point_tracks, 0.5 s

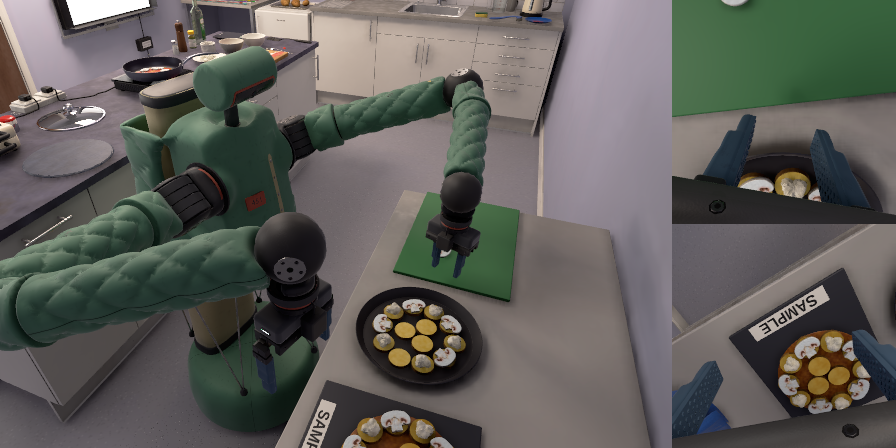R -57 198 671, -1 81 58, 61 -46 65, 110. L 265 103 1076, -1 82 58, 75 39 -54, 48. Camera 775, 1 -81 -58
0: (293.0, 298.0, 0.601)
1: (266.0, 385.1, 0.629)
2: (323.8, 328.7, 0.713)
10: (453.3, 225.1, 1.006)
11: (458.0, 271.9, 1.057)
12: (433.2, 259.6, 1.094)

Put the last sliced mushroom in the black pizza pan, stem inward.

0: (293.1, 298.2, 0.601)
1: (266.0, 385.3, 0.629)
2: (323.8, 328.8, 0.713)
10: (451.3, 202.7, 1.099)
11: (455.8, 246.6, 1.151)
12: (432.7, 236.3, 1.186)
